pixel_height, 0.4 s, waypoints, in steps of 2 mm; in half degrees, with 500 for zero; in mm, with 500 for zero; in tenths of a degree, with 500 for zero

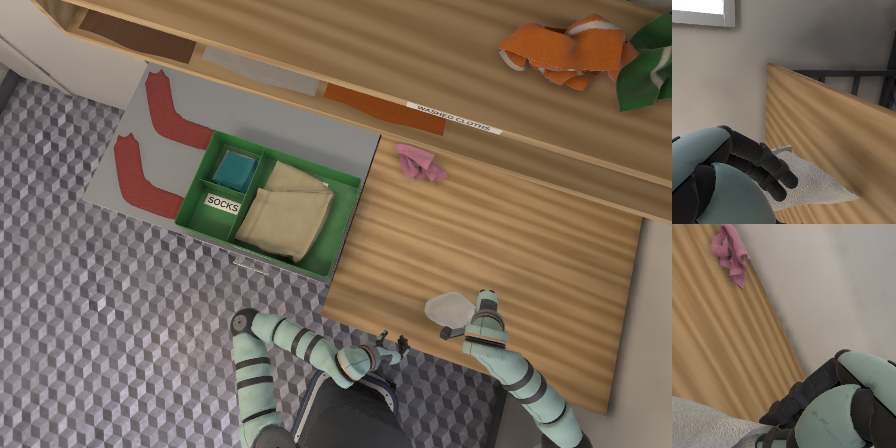R 352 959 -7, 27 94 -19, 32 10 94, 0, tips 12 29 106, 18 42 105, 4 42 106. L 153 1101 -84, 26 77 59, -91 0 41, 30, tips 12 -18 105, 18 -61 106, 4 -60 106. Base. Camera 2073, 0 98 21, 100 0 0

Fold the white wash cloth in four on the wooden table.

R484311557485499479501t505536482i496478488m500487492 L392337486500500500501t500500500i500500500m500500500 B500500500
